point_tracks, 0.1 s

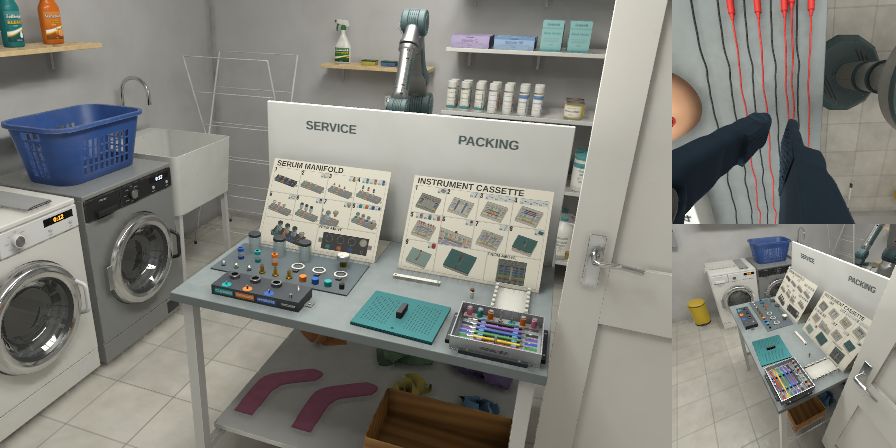R 240 -226 2335, -2 93 36, 64 -27 72, 16. Base. Camera 786, 2 -93 -37
0: (395.2, 138.9, 2.291)
1: (391.0, 168.6, 2.322)
2: (396.0, 166.9, 2.347)
base: (0.000, 0.000, 0.000)

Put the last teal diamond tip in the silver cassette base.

0: (395.2, 139.0, 2.291)
1: (390.9, 168.7, 2.322)
2: (395.9, 167.0, 2.347)
base: (0.024, 0.059, -0.026)
